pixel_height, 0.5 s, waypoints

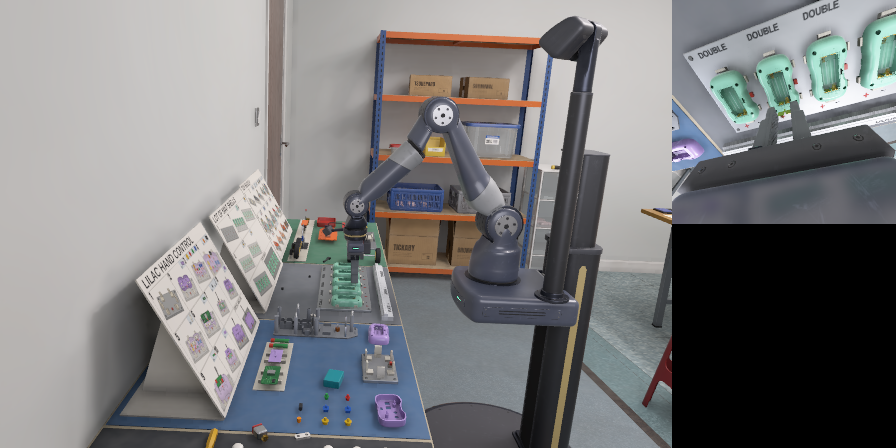R 77 529 1490, 4 100 0, 1 0 100, 20. Base. Camera 582, 1 24 97, 100 -4 0

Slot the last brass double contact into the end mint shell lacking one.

R336286047500500499497 B500500500
